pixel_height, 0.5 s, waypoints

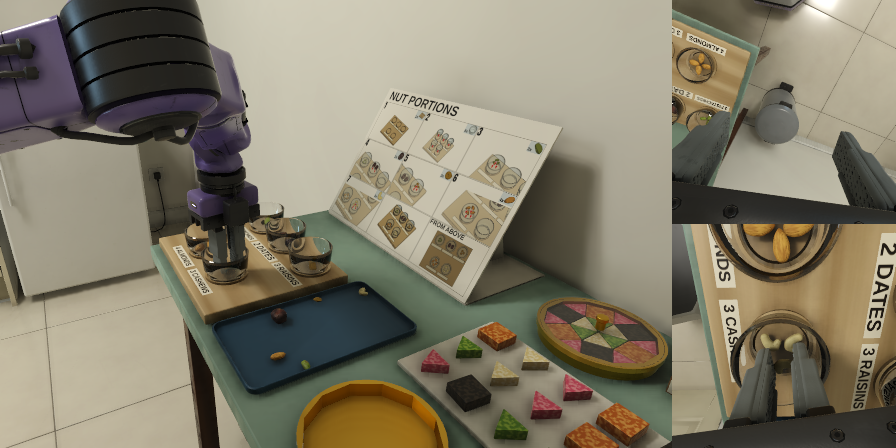R -161 366 672, 1 100 0, 76 -1 65, 18. L -351 110 891, 0 100 0, -68 0 73, 94. Base. Camera 413, 1 41 91, 100 -3 0

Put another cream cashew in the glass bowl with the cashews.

R228260046500499500506 L137072303 B500500500
